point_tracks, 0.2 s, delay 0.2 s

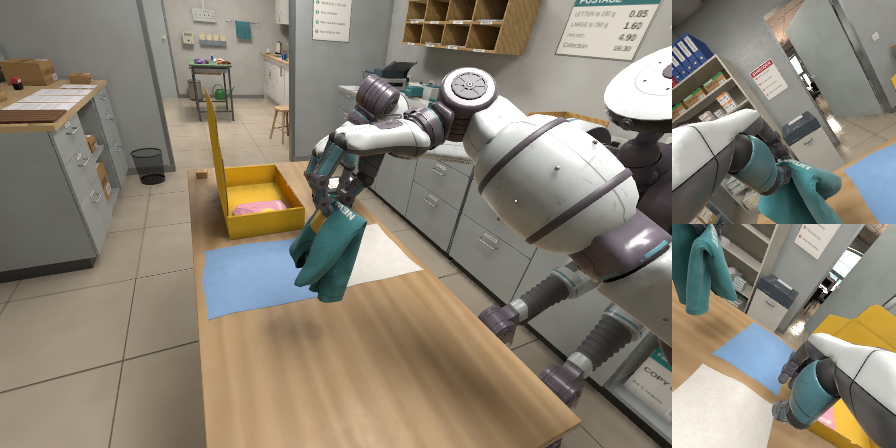R -13 -94 828, -8 86 51, -92 14 -38, 31, tips 22 32 153, 30 84 155, 6 84 155. L -8 -34 504, -46 84 30, 80 23 56, 0, tips 20 -51 151, 30 -70 155, 6 -69 154. Base. Camera 525, 7 -85 -52
0: (333.7, 142.1, 0.766)
1: (339.0, 186.2, 0.837)
2: (321.1, 188.1, 0.818)
3: (0.022, 0.032, 0.153)
4: (0.030, 0.084, 0.155)
5: (0.006, 0.084, 0.155)
10: (366.6, 132.9, 0.468)
11: (335.1, 203.7, 0.510)
12: (325.1, 200.3, 0.499)
13: (0.020, -0.051, 0.151)
14: (0.030, -0.070, 0.155)
15: (0.006, -0.069, 0.154)
base: (0.000, 0.000, 0.000)

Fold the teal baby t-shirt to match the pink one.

0: (333.6, 142.2, 0.767)
1: (339.0, 186.3, 0.838)
2: (321.0, 188.2, 0.818)
3: (0.022, 0.033, 0.153)
10: (366.4, 132.8, 0.468)
11: (335.0, 203.6, 0.510)
12: (324.9, 200.2, 0.499)
13: (0.024, -0.069, 0.144)
14: (0.029, -0.055, 0.148)
15: (0.006, -0.063, 0.151)
base: (0.002, -0.048, 0.000)
